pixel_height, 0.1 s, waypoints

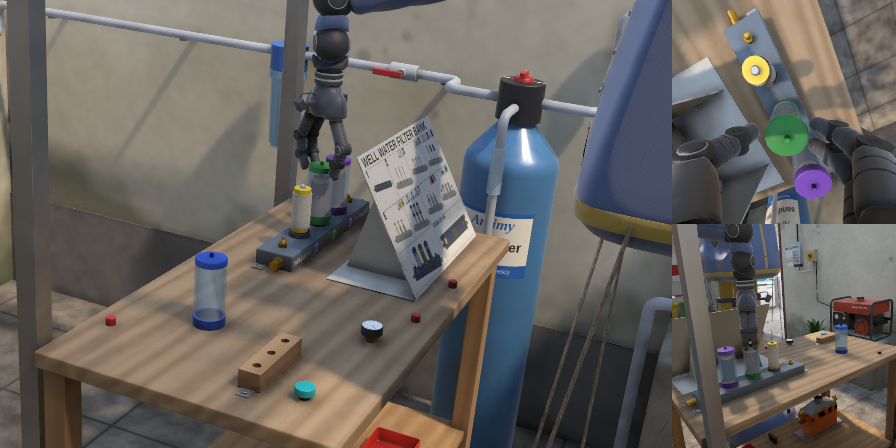R 22 625 2042, 1 100 0, -59 0 81, 64, tips 0 -44 176, 15 42 178, -15 44 178. Base. Camera 798, 3 35 94, 100 -8 0

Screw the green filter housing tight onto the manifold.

R322163173500425500501t500500500i500500500m500498500 B500500500
